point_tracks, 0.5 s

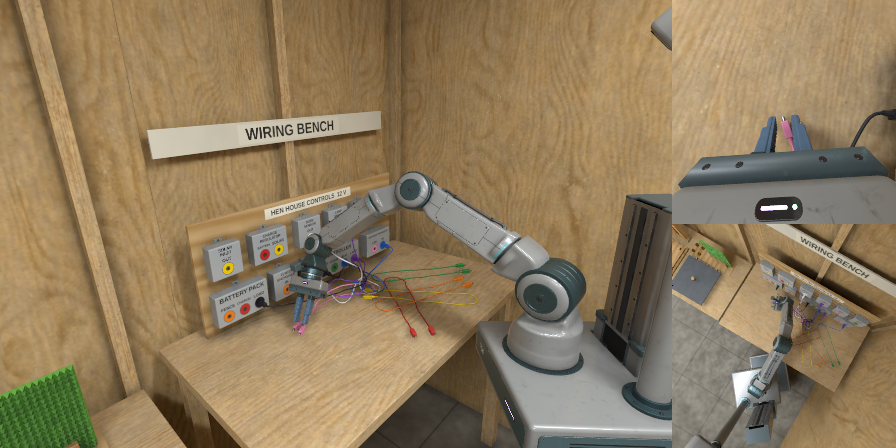R -105 283 1113, -22 96 -19, -88 -11 46, 21. Base. Camera 658, -5 -95 -31
0: (309.3, 278.4, 1.136)
1: (305.6, 319.6, 1.104)
2: (294.2, 316.4, 1.123)
base: (0.000, 0.000, 0.000)

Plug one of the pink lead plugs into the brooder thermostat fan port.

0: (305.7, 281.6, 1.133)
1: (305.3, 323.1, 1.102)
2: (293.0, 320.9, 1.116)
